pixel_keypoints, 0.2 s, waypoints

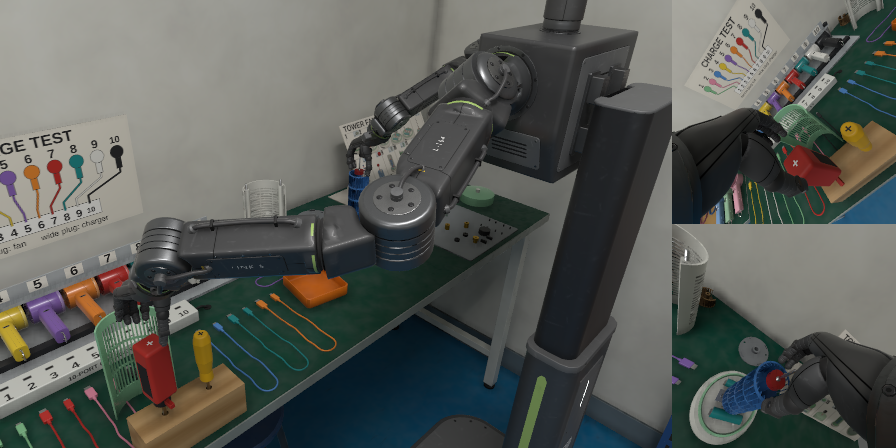R 65 -155 1452, -3 88 48, -63 -39 67, 50, tips 13 6 105, 20 69 106, 6 69 105, -9 34 55, -18 33 49. L -283 158 803, -8 91 42, 67 36 -65, 61, tips 13 -3 104, 18 -76 105, 4 -76 106, -10 -76 102, -23 -75 92. Base. Camera 1582, 2 -88 -48

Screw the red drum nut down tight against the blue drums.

R525355501530423503515412499t500508500i500494499m500494499l500500499 L311549500t501500500i501500500m500499500r500500500l500498499 B500500500
